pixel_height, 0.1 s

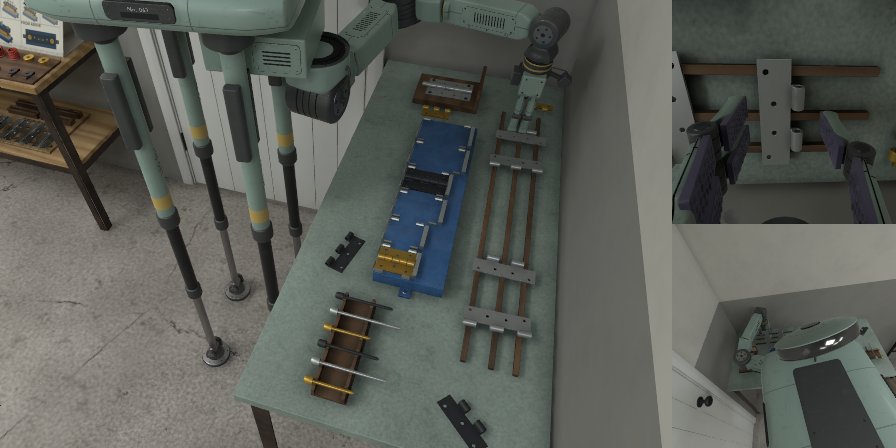R 463 800 1079, 1 100 6, 28 -6 96, 58. Base. Camera 869, 0 75 67, 100 0 0

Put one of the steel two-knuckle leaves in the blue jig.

R517122051
